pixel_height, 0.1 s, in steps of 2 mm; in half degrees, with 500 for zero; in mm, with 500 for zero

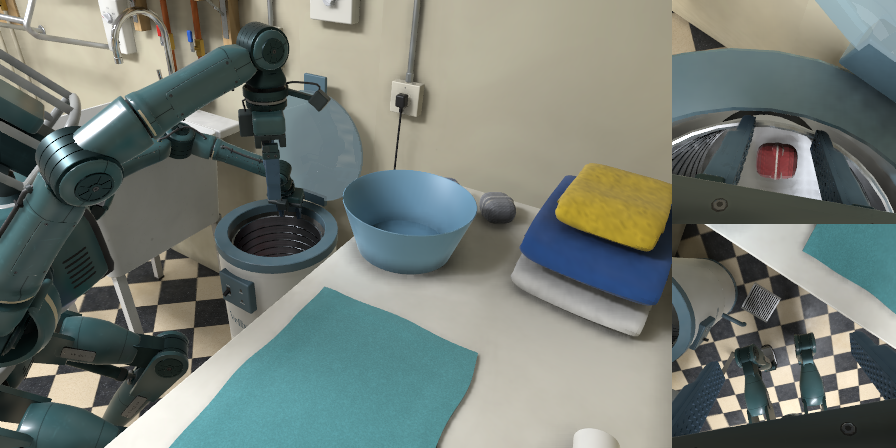R -104 353 703, 0 100 0, 18 0 -98, 110. L -141 808 1323, 8 92 38, 97 1 -23, 50. Camera 1433, 1 54 84, 100 -2 0

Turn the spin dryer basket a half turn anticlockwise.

R271174540 L290214310500500500500
